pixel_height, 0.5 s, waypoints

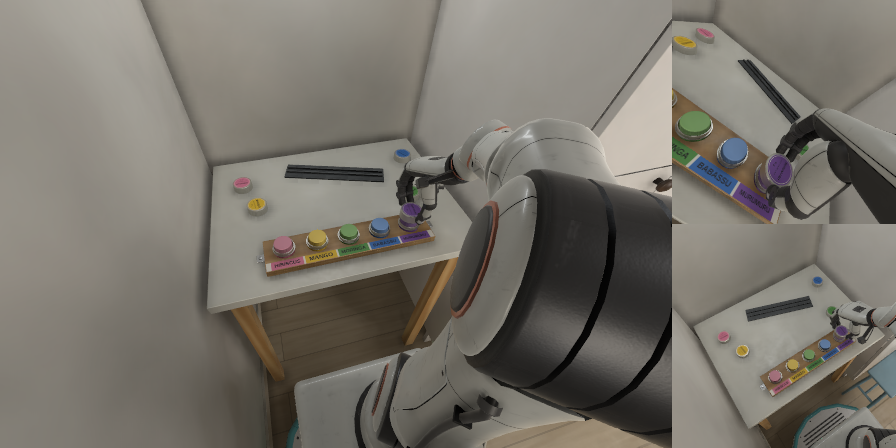R 206 537 537, -1 100 0, -29 0 96, 53, tips 21 30 176, 34 104 178, 9 104 178, -14 60 80, -31 59 72. Camera 622, 0 74 67, 100 0 0

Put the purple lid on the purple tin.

R412209079500500500486t501515497i499492499m500493499r500500500l501500500
